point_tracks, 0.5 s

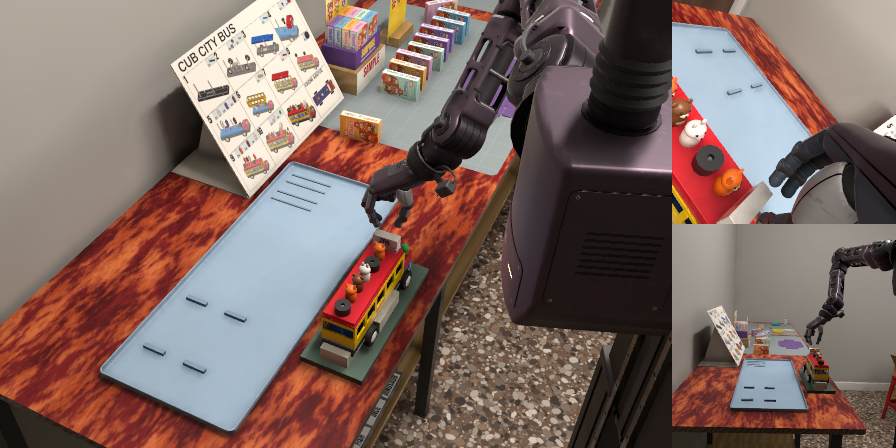R 85 -7 1264, 0 75 66, -98 -13 16, 20, tips 13 23 105, 20 56 105, 5 56 105, -9 33 55, -18 33 50. Base. Camera 987, 0 -75 -66
0: (390.1, 159.7, 1.185)
1: (399.2, 220.6, 1.261)
2: (374.6, 217.4, 1.267)
3: (0.013, 0.023, 0.105)
4: (0.020, 0.056, 0.105)
5: (0.005, 0.056, 0.105)
6: (-0.009, 0.033, 0.055)
7: (-0.018, 0.033, 0.050)
base: (0.000, 0.000, 0.000)

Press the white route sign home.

0: (389.8, 163.0, 1.181)
1: (401.0, 224.3, 1.256)
2: (372.5, 220.5, 1.264)
3: (0.012, 0.015, 0.106)
4: (0.019, 0.066, 0.107)
5: (0.005, 0.049, 0.100)
6: (-0.009, 0.033, 0.056)
